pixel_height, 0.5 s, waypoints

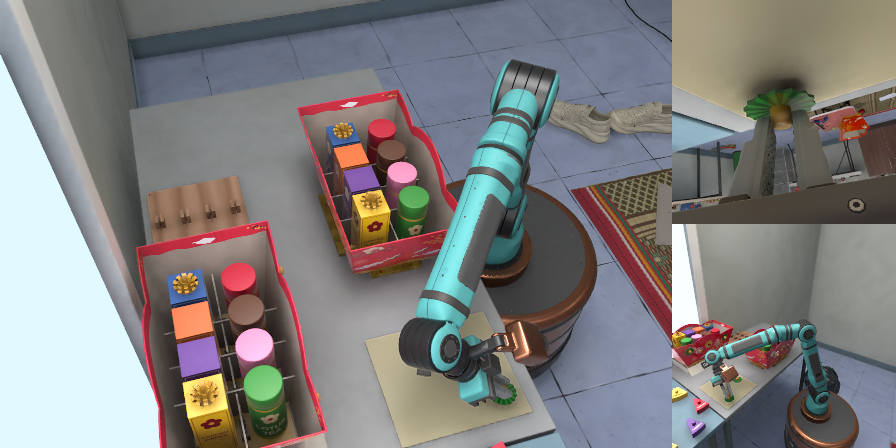R 317 1160 568, 69 72 1, -2 0 100, 15. Base. Camera 1188, 0 77 64, 100 -1 0

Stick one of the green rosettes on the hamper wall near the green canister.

R512354067490507528499 B500500500
